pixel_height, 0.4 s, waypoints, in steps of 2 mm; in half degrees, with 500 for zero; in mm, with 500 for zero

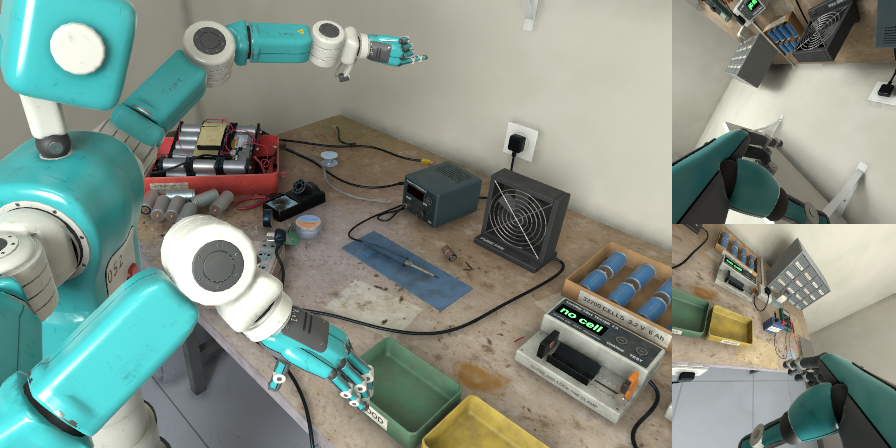R -12 375 322, 0 100 0, 100 0 -5, 63, tips 10 -8 81, 14 69 82, 3 70 83, -8 70 80, -19 69 68. L 135 268 1020, 65 -1 76, -75 -19 63, 47, tips 10 8 81, 10 -69 82, 4 -29 49, -7 -26 44, -14 -26 40. Camera 1430, 1 54 84, 100 -1 0

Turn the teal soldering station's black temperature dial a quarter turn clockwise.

R318384527500500500500 L412100532531518544500t500500500i500500500m500500500r500500500l500500500
